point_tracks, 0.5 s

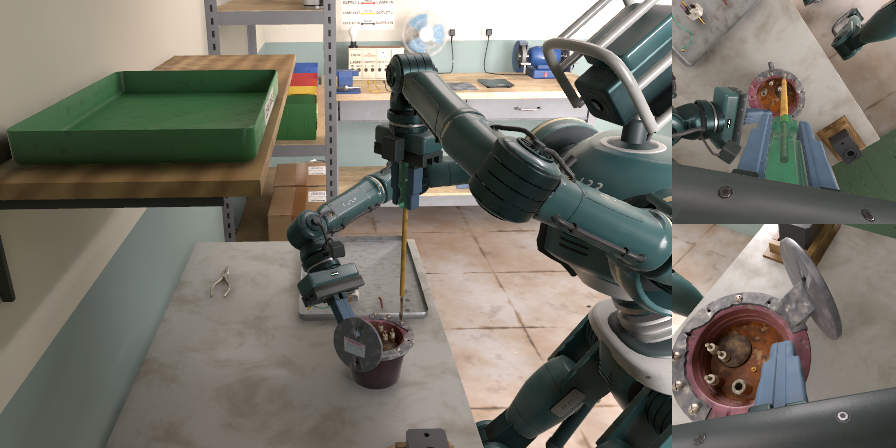R 29 193 1082, 40 87 -28, -77 16 -61, 0. L 117 -42 1031, 1 92 40, 64 30 -70, 23. Base. Camera 703, -1 -92 -39
0: (324.6, 271.7, 1.116)
1: (355.8, 330.6, 1.088)
2: (347.3, 333.7, 1.076)
10: (407.4, 128.6, 0.983)
11: (414.0, 201.7, 1.016)
12: (395.5, 194.8, 1.046)
base: (0.000, 0.000, 0.000)

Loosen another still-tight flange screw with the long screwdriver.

0: (324.5, 274.0, 1.118)
1: (355.6, 333.0, 1.092)
2: (347.1, 336.1, 1.080)
10: (406.8, 133.2, 0.986)
11: (409.2, 203.9, 1.027)
12: (399.7, 200.9, 1.040)
